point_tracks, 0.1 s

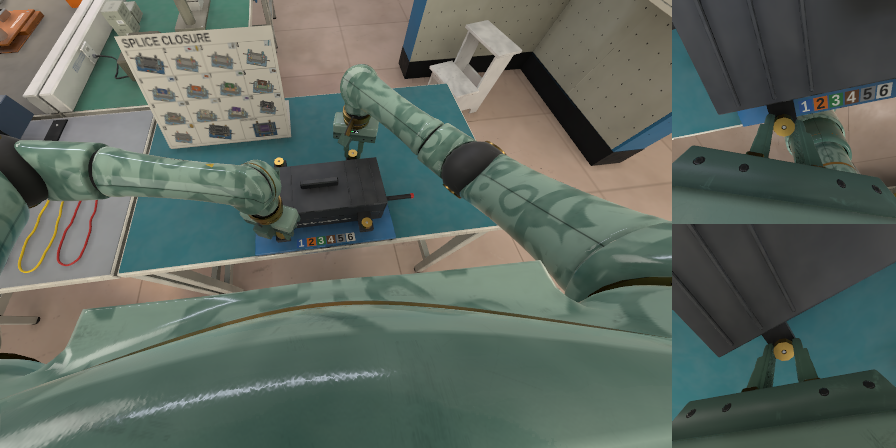R 50 -212 669, -1 39 92, -99 -14 5, 25. L -138 22 566, 1 40 92, 95 28 -13, 27. Base. Camera 614, 0 -40 -92
0: (355.4, 119.3, 0.558)
1: (359.3, 153.0, 0.668)
2: (344.3, 151.2, 0.670)
10: (266.8, 210.1, 0.456)
11: (288.9, 234.3, 0.563)
12: (271.9, 229.1, 0.569)
base: (0.000, 0.000, 0.000)

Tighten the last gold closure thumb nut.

0: (355.6, 118.7, 0.558)
1: (354.5, 153.5, 0.666)
2: (349.2, 150.2, 0.671)
10: (267.1, 210.3, 0.457)
11: (283.1, 234.4, 0.564)
12: (278.4, 228.9, 0.570)
base: (0.000, 0.000, -0.001)
